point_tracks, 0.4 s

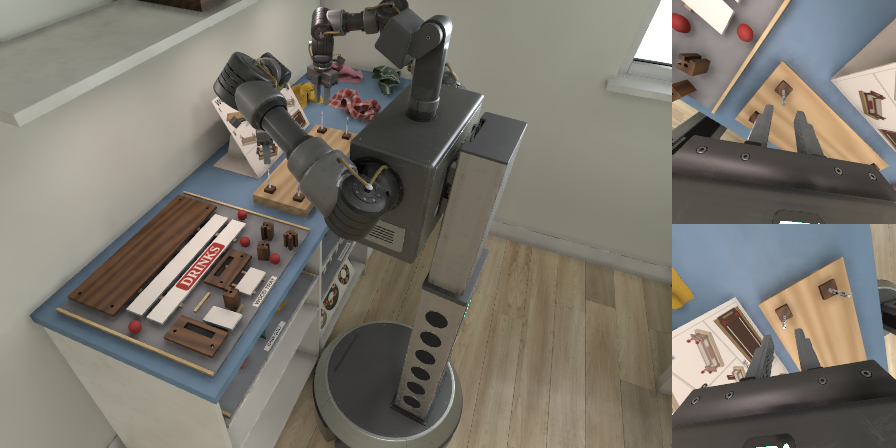R -52 -462 1675, -3 74 67, 79 43 -44, 31. L -213 -208 1386, -3 74 67, -11 -67 73, 30. Base. Camera 948, 3 -74 -67
0: (321.5, 68.0, 1.594)
1: (315.9, 97.2, 1.686)
2: (326.5, 101.4, 1.664)
10: (263.2, 121.0, 1.306)
11: (266.2, 151.1, 1.405)
12: (266.1, 160.3, 1.368)
base: (0.000, 0.000, 0.000)

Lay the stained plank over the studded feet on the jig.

0: (321.2, 68.3, 1.595)
1: (315.7, 97.5, 1.686)
2: (326.2, 101.7, 1.664)
10: (263.3, 121.1, 1.306)
11: (266.2, 151.2, 1.405)
12: (266.2, 160.3, 1.368)
base: (0.000, 0.000, 0.086)
